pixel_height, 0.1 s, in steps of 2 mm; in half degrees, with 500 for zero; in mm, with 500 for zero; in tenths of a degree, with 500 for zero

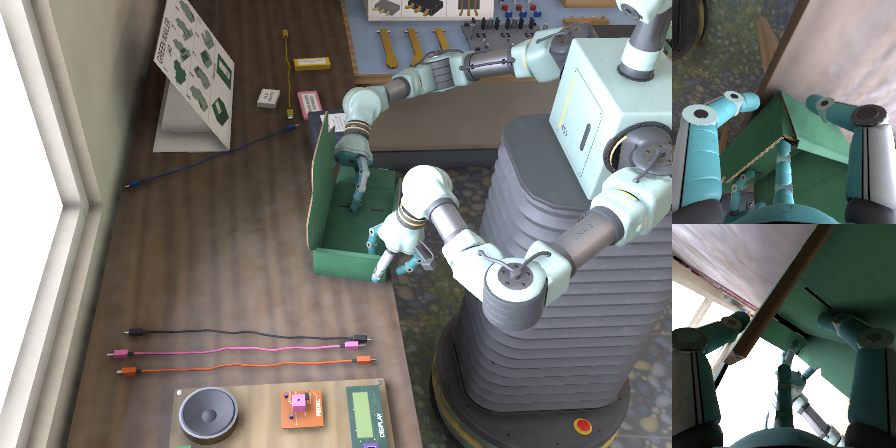R 55 1039 1177, -16 48 -86, 99 10 -13, 80, tips 0 -48 147, 41 24 147, -41 24 147. L 133 1052 980, -26 96 5, -44 -7 -89, 58, tips 0 34 145, 32 -19 145, -33 -20 146. Base. Camera 1892, 2 69 72, 100 -3 0

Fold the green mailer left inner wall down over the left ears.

R345201420500501499523t500502499i534515493m500500500 L383267419499500499485t500500500i500500500m507505499 B500500500
